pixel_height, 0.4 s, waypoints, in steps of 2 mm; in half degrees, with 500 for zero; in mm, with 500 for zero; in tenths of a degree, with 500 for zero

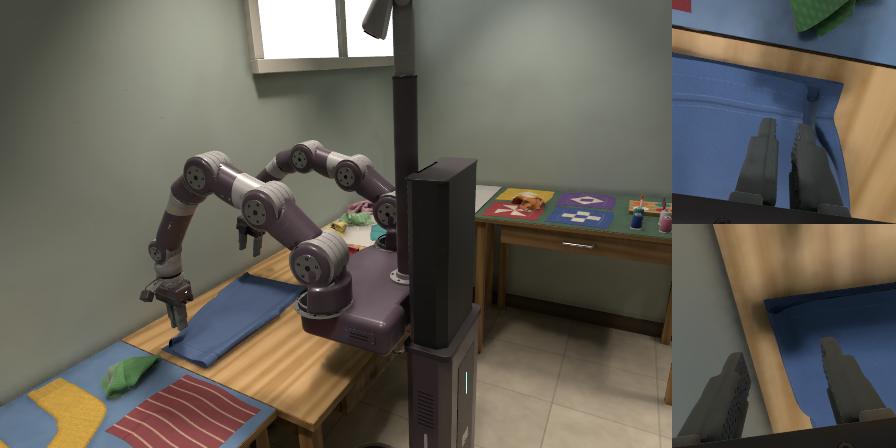R -352 582 1495, -20 97 13, 82 24 -52, 56. L -473 620 1069, -3 100 3, -84 -4 54, 15. Base. Camera 1485, -2 32 95, 100 7 0

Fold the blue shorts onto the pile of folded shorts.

R249248451 L184342402500500500500 B500500500
